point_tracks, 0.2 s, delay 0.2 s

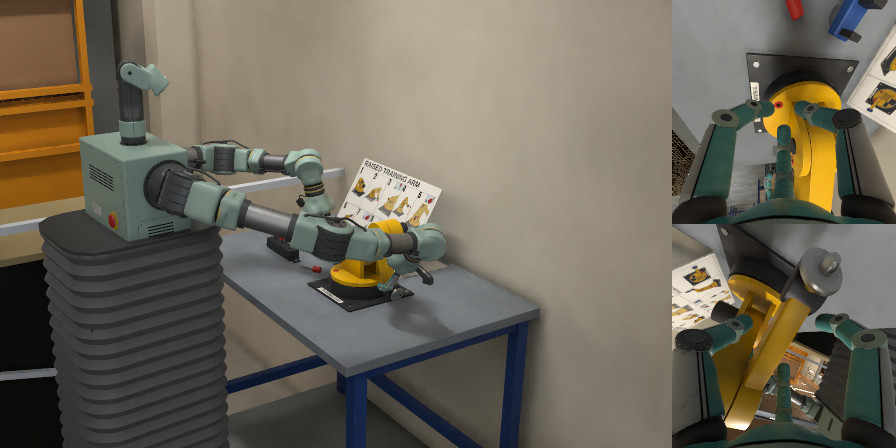R 130 123 2381, -44 33 84, -84 17 -51, 80, tips 0 -48 147, 42 24 147, -42 24 147. L -27 52 2583, 22 94 28, 37 -34 86, 27, tips 0 22 147, 18 -11 146, -18 -11 147. Base. Camera 1059, 1 -94 -34
0: (405.1, 255.0, 2.281)
1: (397.7, 264.5, 2.406)
2: (367.8, 271.8, 2.356)
3: (0.000, -0.048, 0.147)
4: (0.042, 0.024, 0.147)
5: (-0.042, 0.024, 0.147)
10: (316.6, 202.3, 2.550)
11: (328.8, 237.7, 2.604)
12: (322.7, 243.5, 2.563)
13: (0.000, 0.022, 0.147)
14: (0.018, -0.011, 0.146)
15: (-0.018, -0.011, 0.147)
base: (0.000, 0.000, 0.000)

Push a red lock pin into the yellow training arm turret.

0: (405.1, 255.0, 2.280)
1: (397.6, 264.5, 2.406)
2: (367.7, 271.8, 2.356)
4: (0.041, 0.024, 0.147)
10: (318.0, 205.7, 2.602)
11: (323.4, 240.0, 2.668)
12: (321.3, 246.6, 2.616)
13: (0.000, 0.026, 0.147)
14: (0.022, -0.013, 0.147)
15: (-0.022, -0.013, 0.147)
